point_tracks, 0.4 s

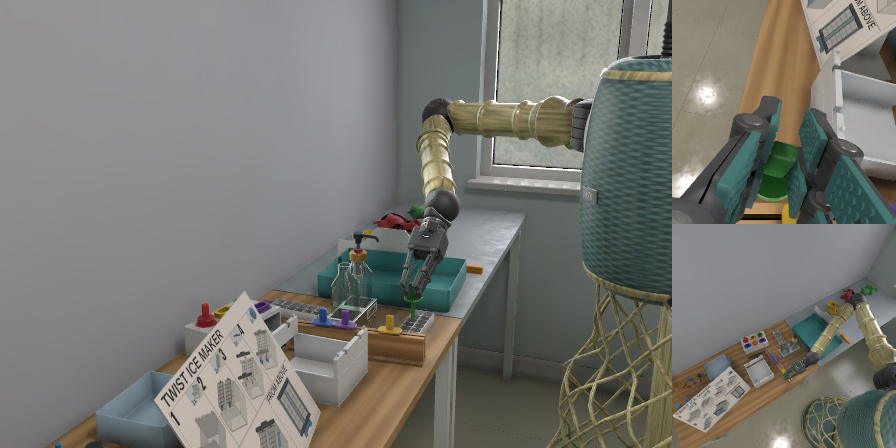R 175 138 1507, -37 79 -49, -88 -13 46, 17. Camera 1545, -1 -96 -27
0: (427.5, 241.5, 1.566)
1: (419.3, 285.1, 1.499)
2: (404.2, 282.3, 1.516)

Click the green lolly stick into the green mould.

0: (403.2, 234.4, 1.582)
1: (379.8, 274.4, 1.532)
2: (373.3, 272.3, 1.545)
